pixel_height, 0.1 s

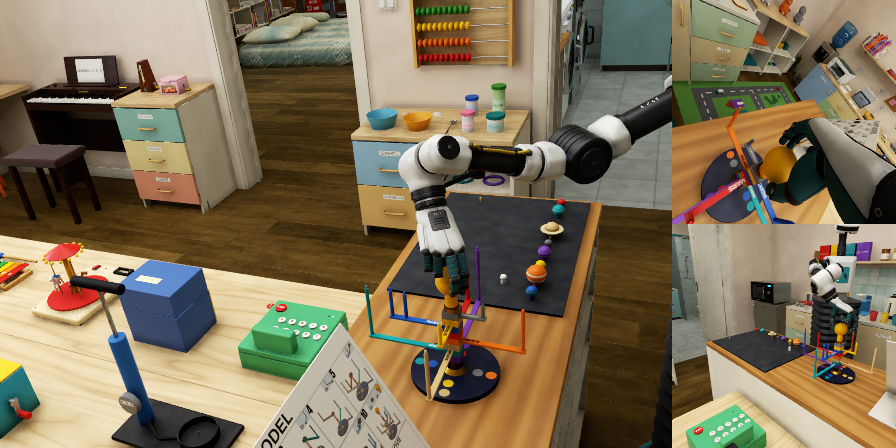R 131 662 988, 0 100 -1, 14 -1 -99, 59, tips 15 9 124, 24 84 125, 6 84 126, -10 40 66, -22 39 60. Base. Camera 894, -6 46 88, 99 13 0

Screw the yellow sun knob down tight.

R450277232500501500494t500505500i500495500m500495500r500501499l500500499 B500500500
